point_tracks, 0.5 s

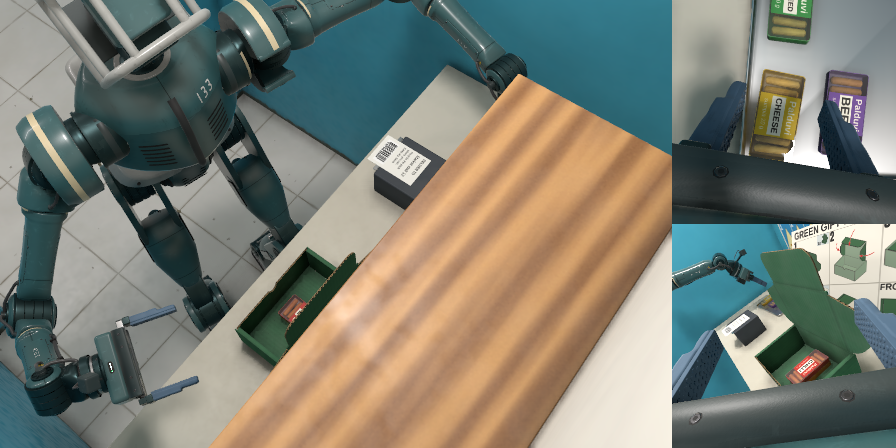R -253 196 1130, 93 -31 17, 35 91 -22, 110. L 419 -144 1459, 44 69 57, -68 67 -29, 61. Base. Camera 1362, -6 -45 -89
0: (105.1, 370.5, 1.109)
1: (166.8, 306.8, 1.144)
2: (190.8, 383.1, 1.115)
10: (519.1, 108.9, 1.391)
11: (524.1, 166.7, 1.448)
12: (547.5, 141.6, 1.471)
base: (0.000, 0.000, 0.000)

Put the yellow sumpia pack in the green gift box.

0: (105.1, 370.5, 1.109)
1: (166.8, 306.7, 1.144)
2: (190.8, 383.1, 1.115)
10: (514.6, 118.9, 1.421)
11: (520.2, 175.0, 1.478)
12: (542.7, 150.0, 1.501)
